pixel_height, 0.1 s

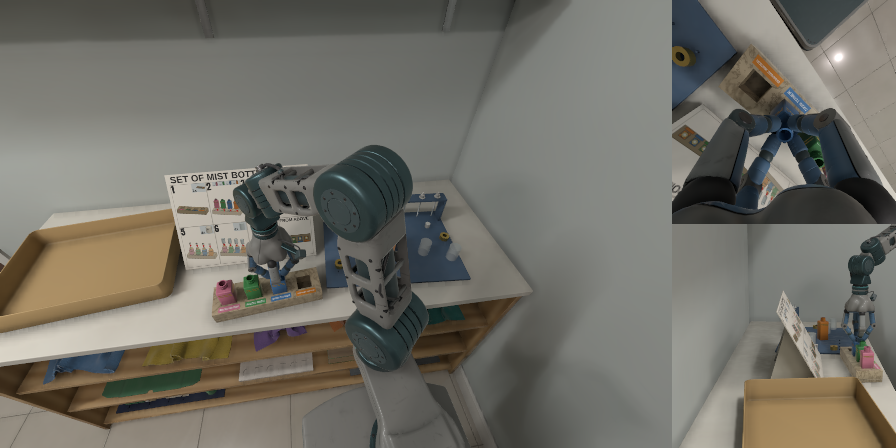R -161 606 437, 0 100 0, -97 0 -24, 20, tips 0 -19 157, 20 0 158, 0 20 158, -19 0 158. Base. Camera 719, 0 70 72, 100 0 0

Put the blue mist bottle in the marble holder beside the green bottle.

R275271113500500500499t500496499i502500498m500502498r497500498
